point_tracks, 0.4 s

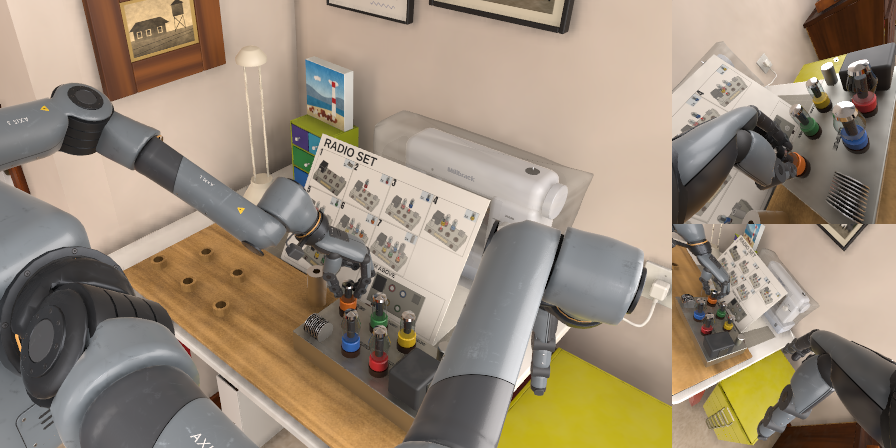R 246 147 744, 1 82 57, 29 -54 79, 96, tips 17 -13 122, 29 106 123, 6 107 125, -18 107 121. L 24 122 1151, 3 83 55, -98 12 -13, 18, tips 16 -27 123, 25 -61 125, 6 -62 124, -14 -43 56. Camera 874, -1 -83 -56
0: (559.3, 266.9, 0.676)
1: (538.2, 381.0, 0.698)
2: (541.4, 313.4, 0.790)
3: (0.017, -0.013, 0.122)
4: (0.029, 0.106, 0.123)
5: (0.006, 0.107, 0.125)
6: (-0.018, 0.107, 0.121)
10: (347.0, 235.4, 1.085)
11: (338.1, 289.8, 1.149)
12: (358.0, 287.2, 1.154)
13: (0.016, -0.027, 0.123)
14: (0.025, -0.061, 0.125)
15: (0.006, -0.062, 0.124)
16: (-0.014, -0.043, 0.056)

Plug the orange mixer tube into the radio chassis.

0: (559.3, 266.8, 0.676)
1: (538.1, 381.0, 0.698)
2: (541.4, 313.4, 0.790)
10: (346.9, 239.4, 1.090)
11: (341.9, 292.8, 1.155)
12: (354.0, 291.2, 1.157)
13: (0.021, -0.058, 0.112)
14: (0.023, -0.042, 0.118)
15: (0.006, -0.048, 0.118)
16: (-0.013, -0.042, 0.056)
